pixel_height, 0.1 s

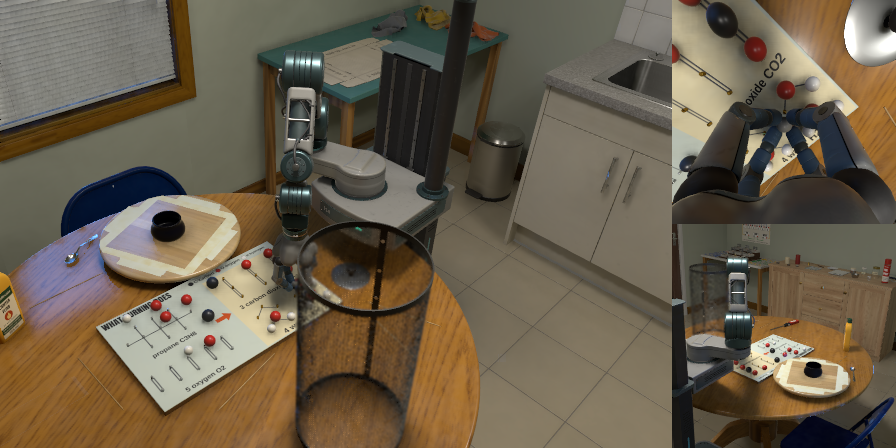R -54 1070 1155, 0 100 0, 61 0 -79, 15, tips 0 -17 156, 18 0 156, 0 17 157, -17 0 157. Base. Camera 1135, 3 60 80, 100 -5 0

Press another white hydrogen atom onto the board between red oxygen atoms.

R293282065500500500485t500510495i484500492m500483491r517500491 B500500500
